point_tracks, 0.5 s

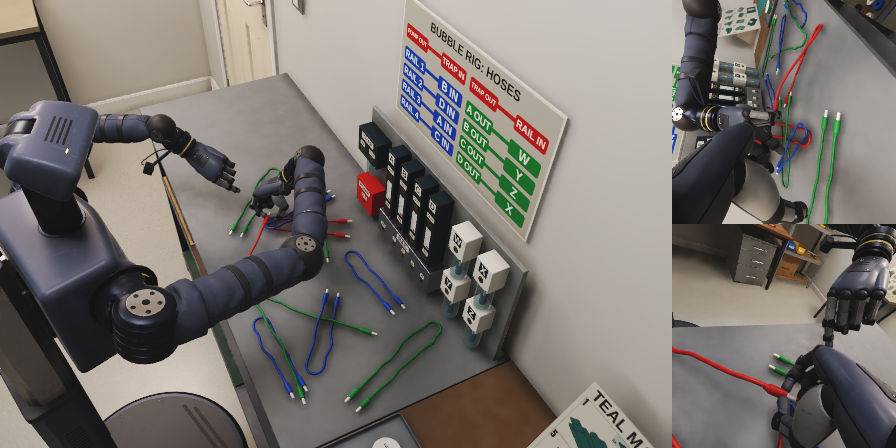R -176 -13 1537, -5 80 60, -94 -24 24, 0, tips 17 36 106, 19 56 108, 7 45 63, -10 43 56, -22 41 52. L -291 -112 1580, 42 30 86, -68 -52 52, 44, tips 15 -5 125, 15 -86 126, 6 -43 74, -10 -40 66, -22 -39 59. Base. Camera 1157, 0 -71 -71
0: (266.5, 179.3, 1.466)
1: (271.0, 219.1, 1.535)
2: (264.0, 217.3, 1.540)
3: (0.017, 0.036, 0.106)
4: (0.019, 0.056, 0.108)
5: (0.007, 0.045, 0.063)
6: (-0.010, 0.043, 0.056)
7: (-0.022, 0.041, 0.052)
10: (198.9, 163.9, 1.477)
11: (219.5, 175.5, 1.597)
12: (233.6, 187.0, 1.564)
13: (0.015, -0.005, 0.125)
14: (0.015, -0.086, 0.126)
15: (0.006, -0.043, 0.074)
16: (-0.010, -0.040, 0.066)
17: (-0.022, -0.039, 0.059)
base: (0.000, 0.000, 0.000)

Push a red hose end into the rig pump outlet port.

0: (270.8, 177.0, 1.368)
1: (272.7, 219.8, 1.437)
2: (266.5, 216.4, 1.445)
3: (0.019, 0.051, 0.098)
4: (0.022, 0.042, 0.099)
6: (-0.010, 0.043, 0.055)
7: (-0.021, 0.041, 0.051)
10: (209.1, 184.0, 1.435)
11: (235.8, 195.8, 1.544)
12: (243.2, 203.3, 1.524)
13: (0.015, -0.024, 0.125)
14: (0.015, -0.067, 0.126)
15: (0.006, -0.043, 0.075)
17: (-0.021, -0.039, 0.059)
